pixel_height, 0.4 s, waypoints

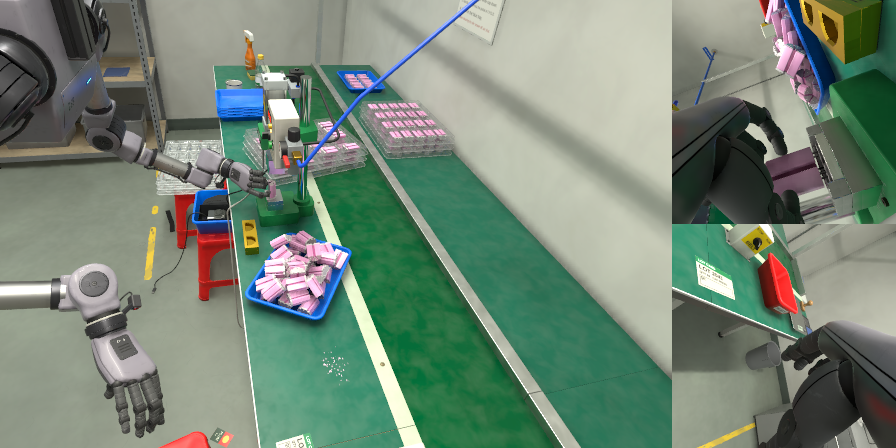R -302 741 390, -11 90 -43, 87 -12 -48, 96, tips 15 -12 123, 26 105 124, 5 106 125, -16 106 122, -40 102 103. L -157 792 1192, 93 28 25, -29 13 95, 22, tips 15 -21 109, 23 -71 110, 5 -45 63, -12 -43 56, -28 -40 51. Base. Camera 912, 5 61 79, 100 -8 0

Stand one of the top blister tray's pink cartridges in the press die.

R131405172t500500500 L269186119500500500503t500503500i500496500m500501503r500501502l500501502
